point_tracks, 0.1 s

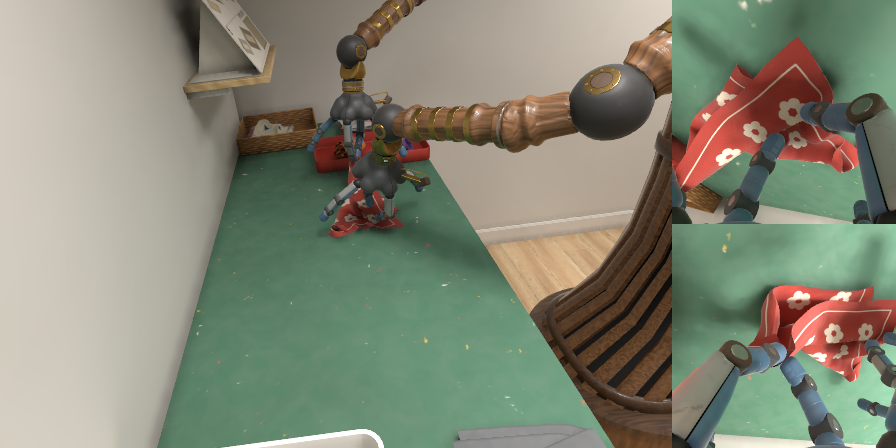R 57 -199 1296, 5 91 41, -36 40 -84, 0, tips 0 -10 179, 141 0 160, -1 9 176, -140 0 160. L 98 -50 1184, -7 59 81, 40 75 -52, 30, tips 0 37 179, 139 0 161, 0 -12 179, -140 0 160. Base. Camera 644, -10 -84 -52
0: (353.0, 112.6, 1.246)
1: (355.6, 153.6, 1.304)
2: (353.4, 155.4, 1.287)
3: (0.000, -0.010, 0.179)
4: (0.141, 0.000, 0.160)
5: (-0.001, 0.009, 0.176)
6: (-0.140, 0.000, 0.160)
10: (378.5, 173.6, 1.087)
11: (376.1, 211.2, 1.171)
12: (367.7, 197.5, 1.197)
13: (0.000, 0.037, 0.179)
14: (0.139, 0.000, 0.161)
15: (0.000, -0.012, 0.179)
16: (-0.140, 0.000, 0.160)
base: (0.000, 0.000, 0.000)

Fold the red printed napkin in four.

0: (353.0, 112.7, 1.246)
1: (355.6, 153.6, 1.304)
2: (353.4, 155.5, 1.287)
3: (0.000, -0.006, 0.176)
5: (0.000, -0.001, 0.171)
10: (378.5, 173.6, 1.088)
11: (376.5, 212.0, 1.170)
12: (367.3, 196.9, 1.198)
13: (0.000, 0.045, 0.179)
14: (0.140, 0.000, 0.160)
